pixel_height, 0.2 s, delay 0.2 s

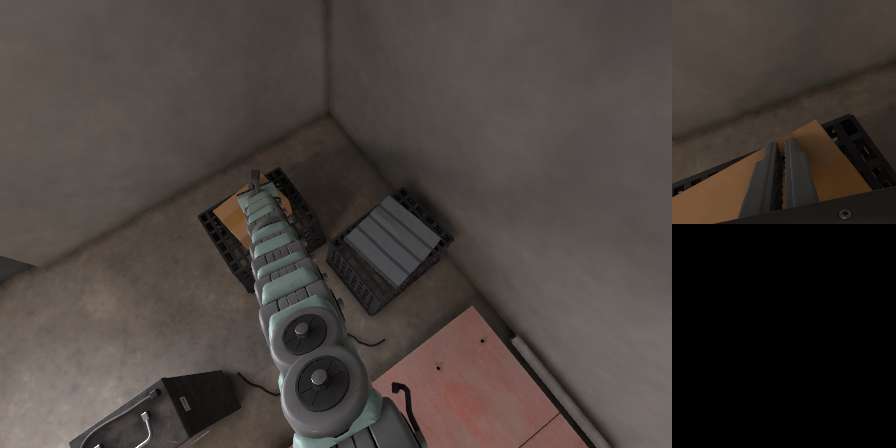R -266 950 506, -32 67 67, 90 0 43, 6. Base. Head -26 69. Camera 1207, 0 93 36, 100 0 0

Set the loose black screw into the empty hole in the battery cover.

R253186258500500500498 B500500500
